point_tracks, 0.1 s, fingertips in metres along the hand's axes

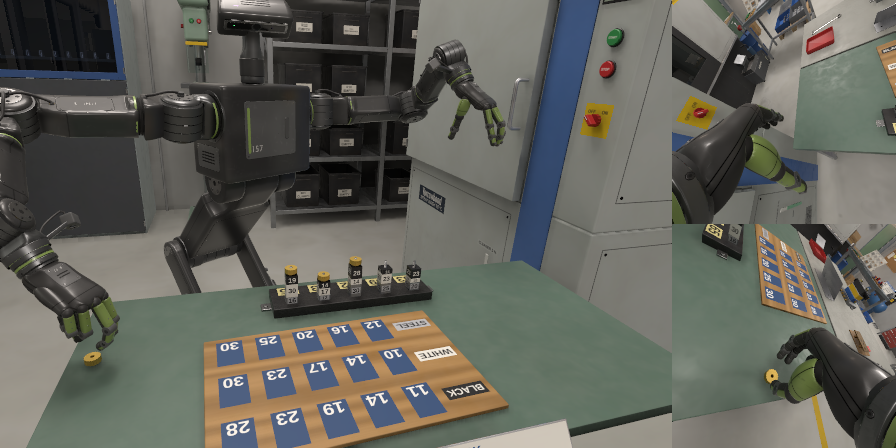R -410 189 692, -2 94 34, 97 10 -22, 35, tips 15 22 124, 24 72 126, 6 72 125, -10 40 66, -21 39 60. L 347 -218 1048, -3 94 34, -71 -26 65, 96, tips 15 12 123, 21 -106 124, 4 -106 125, -13 -107 122, -28 -104 102. Base. Camera 480, 3 -94 -34
0: (76.4, 271.6, 0.651)
1: (76.7, 333.4, 0.698)
2: (104.3, 338.6, 0.686)
3 thumb: (0.015, 0.022, 0.124)
4 index: (0.024, 0.072, 0.126)
5 middle: (0.006, 0.072, 0.125)
6 ring: (-0.010, 0.040, 0.066)
7 little: (-0.021, 0.039, 0.060)
10: (478.7, 87.4, 1.008)
11: (451.1, 134.3, 1.086)
12: (493.5, 140.0, 1.010)
13 thumb: (0.015, 0.012, 0.123)
14 index: (0.021, -0.106, 0.124)
15 middle: (0.004, -0.106, 0.125)
16 ring: (-0.013, -0.107, 0.122)
17 little: (-0.028, -0.104, 0.102)
base: (0.000, 0.000, 0.000)

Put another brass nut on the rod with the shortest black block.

0: (73.8, 274.1, 0.650)
1: (73.7, 335.8, 0.696)
2: (101.2, 341.3, 0.684)
10: (478.9, 87.4, 1.008)
11: (451.2, 134.3, 1.086)
12: (493.6, 140.1, 1.011)
